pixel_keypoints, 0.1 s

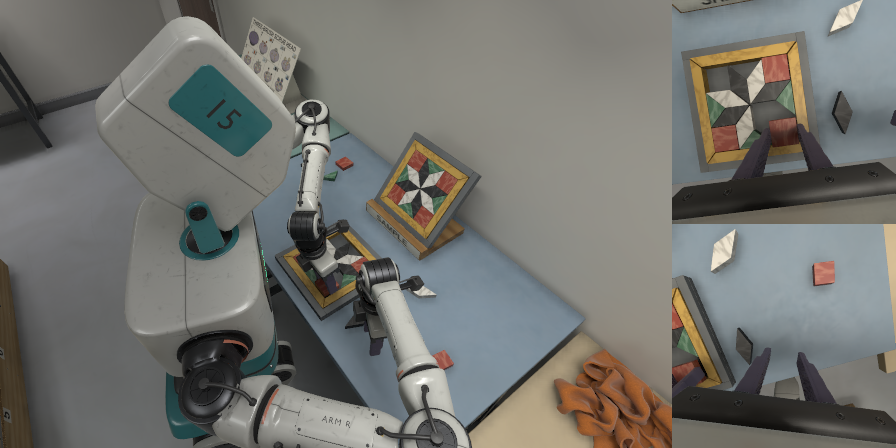R 85 270 910, 2 67 74, 17 73 -67, 48. L -26 155 1044, 16 58 80, 57 60 -56, 48. Camera 927, -2 -67 -74

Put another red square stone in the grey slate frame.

R538632500 L481551502495597504483574500
